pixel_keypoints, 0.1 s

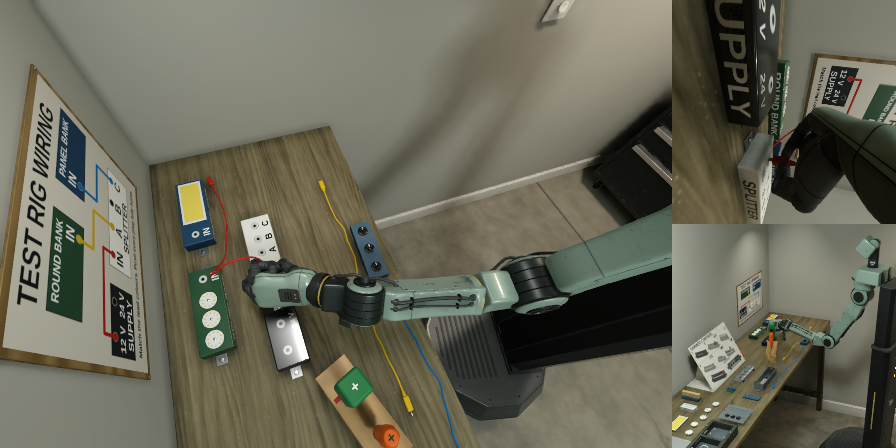R -162 95 720, -45 -42 79, -89 30 -35, 1, tips 22 41 129, 24 68 131, 8 54 76, -14 52 67. Base. Camera 738, 5 -49 -87

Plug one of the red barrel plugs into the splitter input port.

R444609504431560502425564505t501515493i503485491m500500500r500500500
